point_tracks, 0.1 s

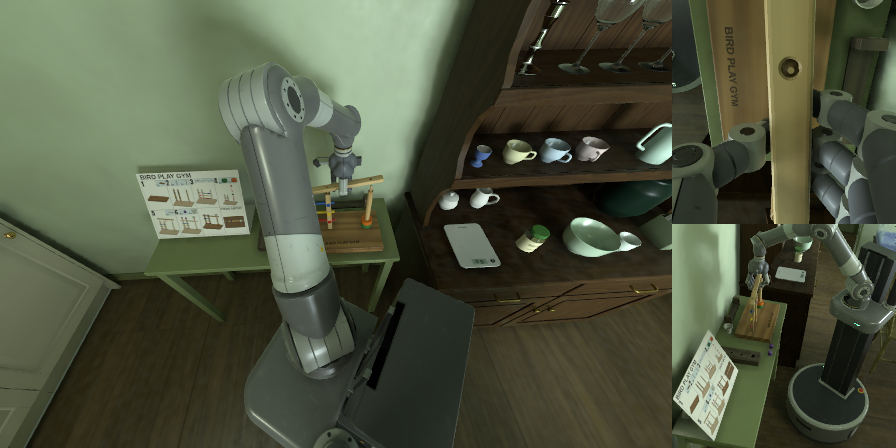R 23 -135 925, 0 60 80, -5 -80 60, 0, tips 0 -12 172, 30 12 176, 0 10 175, -30 9 175. Base. Head -62 52. Camera 1693, 0 -61 -79
0: (341.6, 164.2, 0.829)
1: (341.1, 190.5, 0.919)
2: (340.7, 186.9, 0.931)
3: (0.000, -0.012, 0.172)
4: (0.030, 0.012, 0.176)
5: (0.000, 0.010, 0.175)
6: (-0.030, 0.009, 0.175)
base: (0.000, 0.000, 0.000)
head: (-1.082, 0.909)

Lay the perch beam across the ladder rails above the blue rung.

0: (341.7, 163.5, 0.826)
1: (341.1, 190.3, 0.915)
2: (340.7, 185.7, 0.930)
3: (0.000, -0.015, 0.171)
4: (0.030, 0.016, 0.176)
5: (0.000, 0.014, 0.175)
6: (-0.030, 0.014, 0.175)
head: (-1.081, 0.909)
